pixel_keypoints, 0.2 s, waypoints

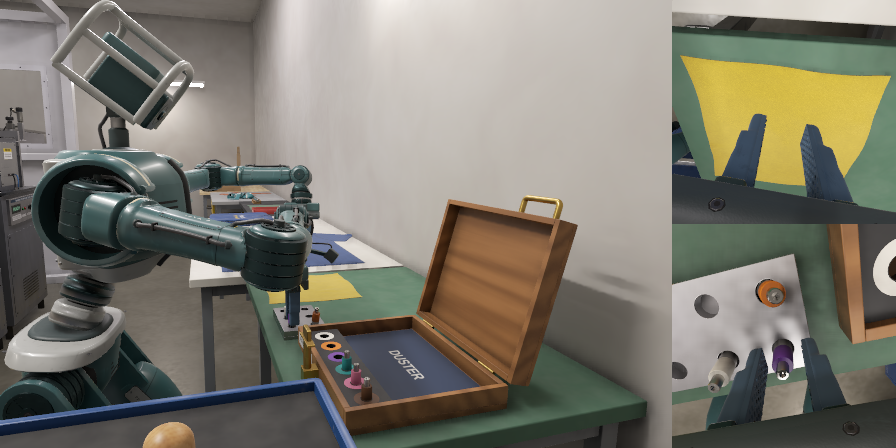R -93 197 967, 0 99 16, 28 15 -95, 30. L -107 56 1416, 1 99 -10, 99 0 11, 30. Base. Camera 387, 1 -99 -15

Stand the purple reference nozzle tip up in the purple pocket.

R455554500454630500458642500 L465469500473525500457525500
